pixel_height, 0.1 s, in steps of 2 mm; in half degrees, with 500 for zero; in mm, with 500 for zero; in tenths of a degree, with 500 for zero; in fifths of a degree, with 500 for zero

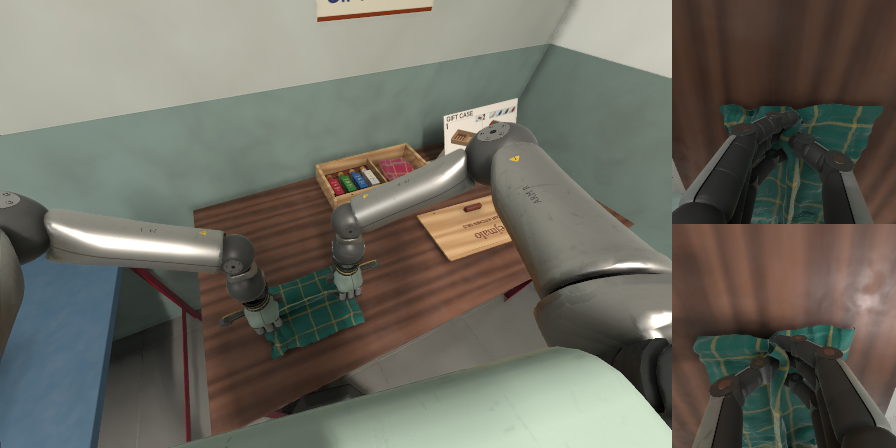R 28 695 312, 0 100 -2, 38 -2 -92, 0, tips 0 -13 144, 23 -2 144, 0 4 148, -23 -6 144. L -182 694 222, 1 100 -3, -39 3 92, 0, tips 0 10 146, 23 6 143, 0 -5 148, -23 6 144. Base. Head -12 50. Camera 1534, 0 77 64, 100 0 0

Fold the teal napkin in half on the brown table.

R345289427t500512495i500500500m500490496r500499499 L269320427500500500501t500486493i500501499m500512495r500501500 B500500500
